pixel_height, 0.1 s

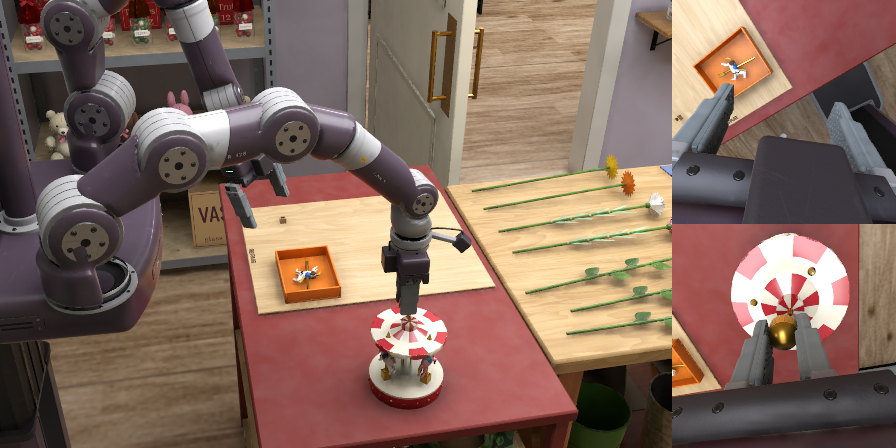R 130 904 1154, 0 100 1, 14 1 -99, 25. L -128 810 1323, 29 96 0, -53 16 -84, 94. Base. Camera 1093, 0 54 84, 100 -1 0

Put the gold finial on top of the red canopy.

R409307182499501499475 L264205283
